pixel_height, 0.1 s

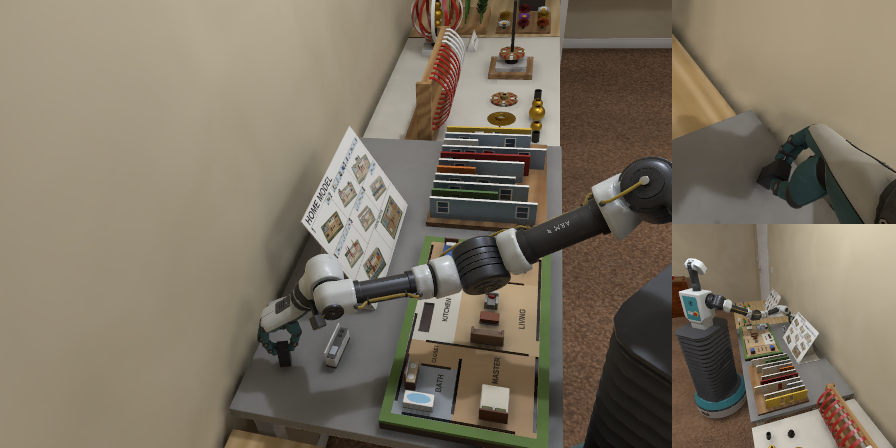R -243 1020 855, -9 100 0, -99 -9 -6, 21, tips 15 27 124, 24 62 125, 7 62 125, -10 41 57, -21 40 52. Base. Camera 1078, -7 62 78, 99 12 0

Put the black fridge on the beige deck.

R280344065500501500485t502523493i498489497m499489495r499501499l500500500 B500500500
